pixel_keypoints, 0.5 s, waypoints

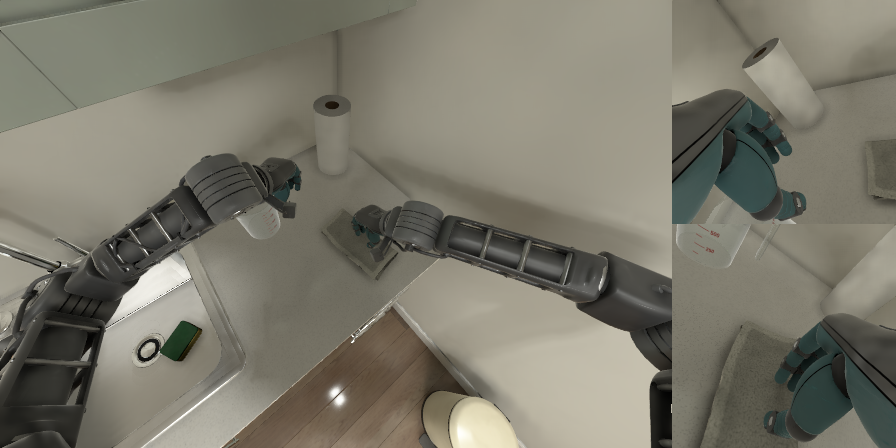R 77 36 615, 0 52 85, -52 -73 45, 30, tips 15 24 124, 21 69 125, 4 69 125, -13 70 121. L -102 -64 524, 4 38 92, -21 91 -36, 40, tips 15 -19 125, 21 -74 125, 4 -74 125, -12 -75 121. Base. Head 8 58. Camera 1524, 0 -53 -85

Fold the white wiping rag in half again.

R558502467557549470540526473t500499500m500500500r500500500 L440408501t500500500i500500501m500499499r500499500 B500500500
